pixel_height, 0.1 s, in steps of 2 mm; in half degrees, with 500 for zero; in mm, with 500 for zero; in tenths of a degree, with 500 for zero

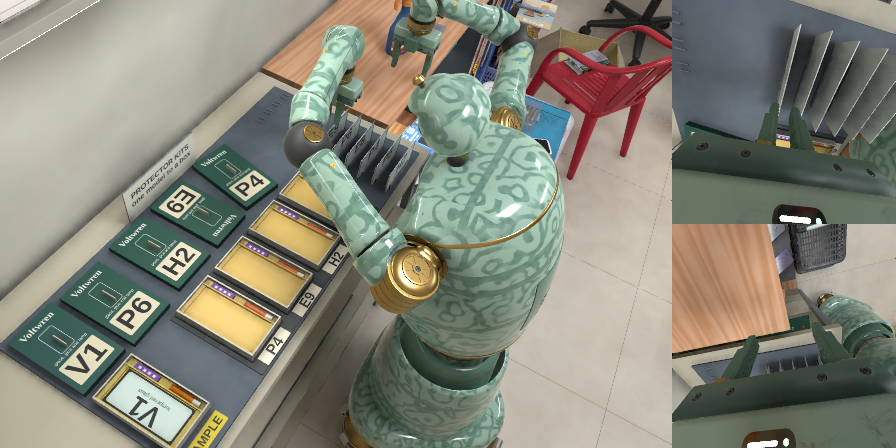R 293 925 1268, 0 100 0, 87 0 -49, 75. L 94 951 1084, -1 100 0, 87 1 -49, 16. Base. Camera 1898, 8 78 62, 99 -11 0

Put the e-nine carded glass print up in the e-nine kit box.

L330121462500501501500 B500500500
